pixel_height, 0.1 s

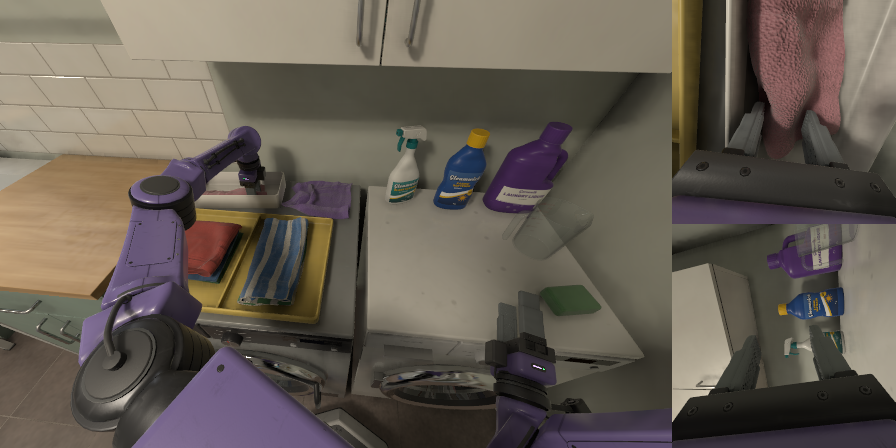R 332 422 199, 35 -17 92, 6 99 16, 59. L -290 547 675, -11 99 6, 1 -5 100, 46. Base. Head 32 46. Camera 572, 0 72 69, 100 0 0

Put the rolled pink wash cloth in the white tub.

R516305150 L253194024500500500497
